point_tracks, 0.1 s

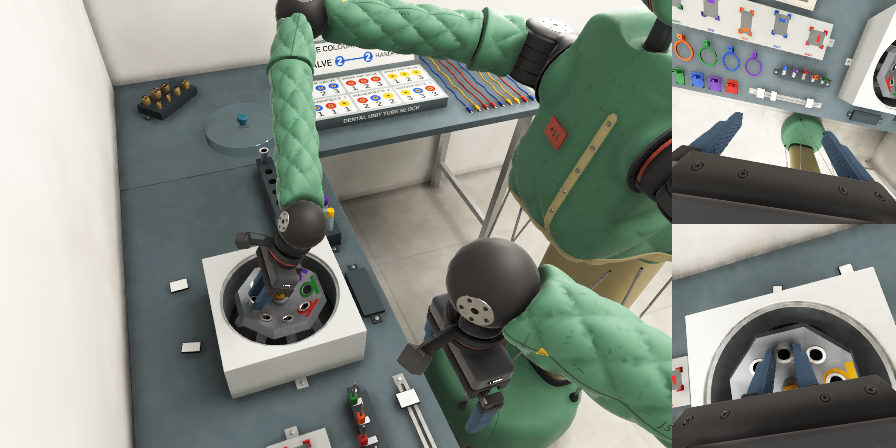R -159 149 997, -48 71 52, -31 -69 65, 24. L 150 200 638, -2 69 73, -31 -69 65, 110. Base. Camera 947, 2 -69 -73
0: (281.3, 256.8, 0.935)
1: (258.2, 305.7, 0.982)
2: (253.7, 288.4, 1.011)
10: (471.4, 328.8, 0.550)
11: (429.4, 335.8, 0.680)
12: (476.3, 426.9, 0.595)
base: (0.000, 0.000, 0.000)

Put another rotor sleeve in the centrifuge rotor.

0: (279.6, 259.5, 0.940)
1: (255.3, 303.2, 0.996)
2: (253.3, 295.4, 1.009)
10: (471.9, 328.2, 0.550)
11: (429.8, 335.4, 0.680)
12: (476.8, 426.4, 0.595)
